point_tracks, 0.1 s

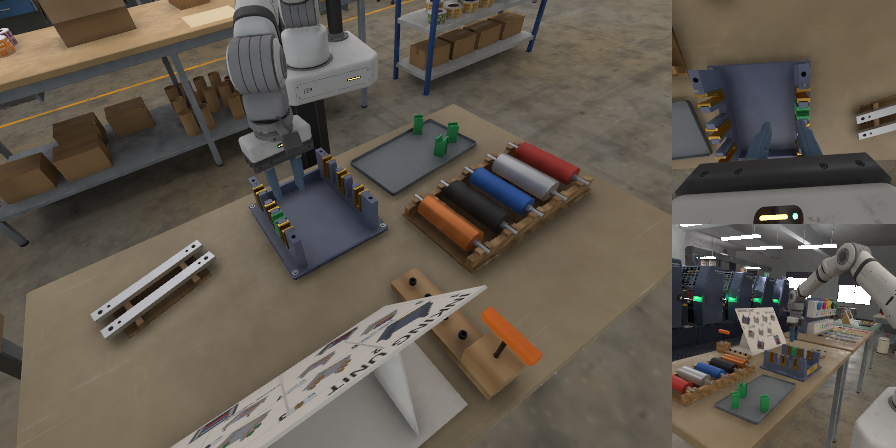R -89 -69 632, 9 68 73, -83 45 -32, 36. Base. Camera 552, -9 -68 -73
0: (273.0, 129.9, 0.545)
1: (300.3, 180.0, 0.641)
2: (274.1, 192.5, 0.623)
base: (0.000, 0.000, 0.000)

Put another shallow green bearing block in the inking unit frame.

0: (300.1, 115.1, 0.559)
1: (322.6, 165.6, 0.657)
2: (298.2, 178.1, 0.638)
